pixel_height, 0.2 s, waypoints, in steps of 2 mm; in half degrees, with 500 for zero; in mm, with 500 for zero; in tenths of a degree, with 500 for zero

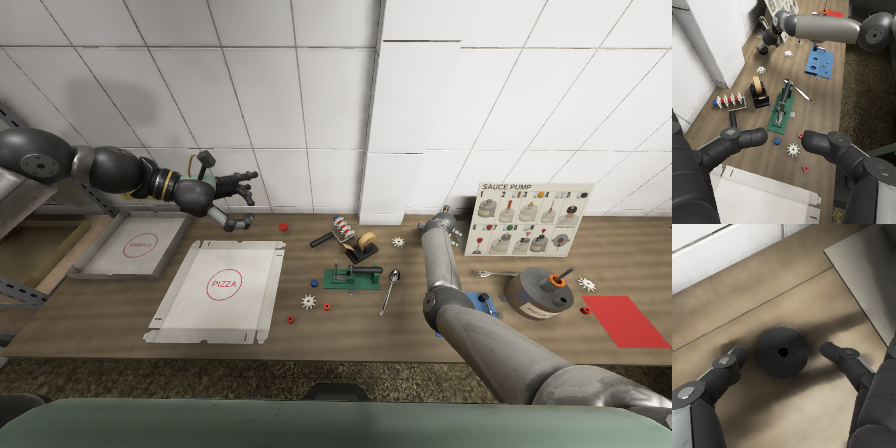R 419 755 602, 27 83 50, 90 -3 -44, 70, tips 0 -45 145, 23 101 131, 0 43 147, -23 101 130. L -185 363 352, 79 58 17, 21 0 -98, 29, tips 0 25 129, 23 -101 130, 0 -22 131, -23 -103 129. Base. Camera 1651, 0 76 65, 100 0 0

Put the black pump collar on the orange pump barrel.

R431233442500500500499t500500500i500502499m500500500r500502499 L252210644500500500501t500501500i500499499m500500500r500502501 B500500500
